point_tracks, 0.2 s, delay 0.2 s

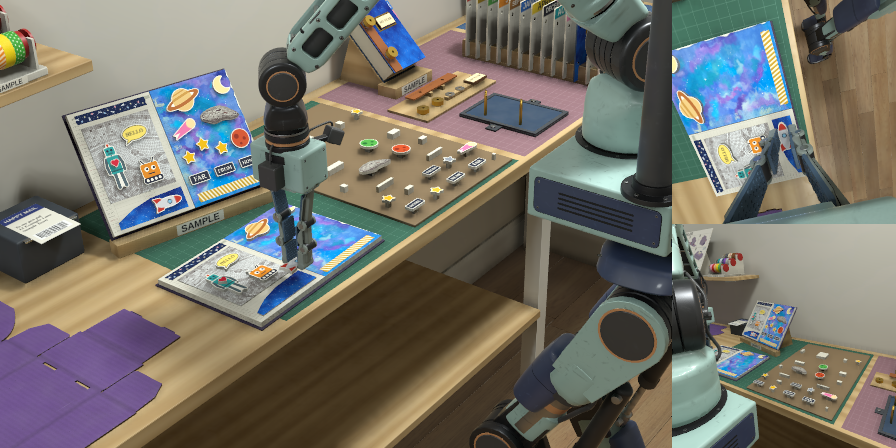R -58 42 1673, 6 87 50, 80 26 -55, 17. Base. Camera 917, -4 -87 -49
0: (290.0, 179.7, 1.614)
1: (286.5, 247.4, 1.683)
2: (305.6, 254.2, 1.663)
base: (0.000, 0.000, 0.000)

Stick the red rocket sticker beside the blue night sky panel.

0: (287.9, 186.9, 1.614)
1: (285.3, 254.9, 1.682)
2: (302.0, 260.9, 1.665)
